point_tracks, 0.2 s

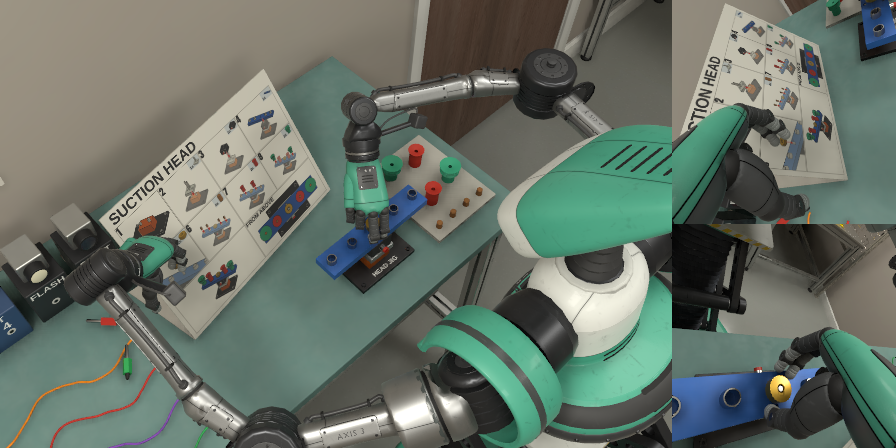R 69 -2 1361, 0 56 83, 14 82 -56, 37, tips 15 21 124, 24 73 126, 7 73 125, -10 40 66, -21 39 59. L -274 98 1198, 0 56 83, -29 80 -53, 65, tips 15 -7 125, 24 -87 126, 7 -87 125, -10 -41 66, -21 -39 59. Base. Camera 2099, -1 -56 -83
0: (375.4, 181.8, 1.262)
1: (370.0, 209.0, 1.377)
2: (375.4, 234.6, 1.345)
3: (0.015, 0.021, 0.124)
4: (0.024, 0.073, 0.126)
5: (0.007, 0.073, 0.125)
6: (-0.010, 0.040, 0.066)
7: (-0.021, 0.039, 0.059)
10: (149.7, 244.5, 1.099)
11: (154.3, 306.5, 1.176)
12: (175.8, 262.2, 1.221)
13: (0.015, -0.007, 0.125)
14: (0.024, -0.087, 0.126)
15: (0.007, -0.087, 0.125)
16: (-0.010, -0.041, 0.066)
17: (-0.021, -0.039, 0.059)
base: (0.000, 0.000, 0.000)

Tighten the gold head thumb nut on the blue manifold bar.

0: (374.5, 182.0, 1.262)
1: (363.3, 211.4, 1.375)
2: (382.1, 232.3, 1.348)
4: (0.024, 0.074, 0.126)
6: (-0.010, 0.040, 0.065)
10: (149.7, 244.5, 1.099)
11: (154.4, 306.5, 1.176)
12: (175.9, 262.1, 1.221)
15: (0.007, -0.086, 0.125)
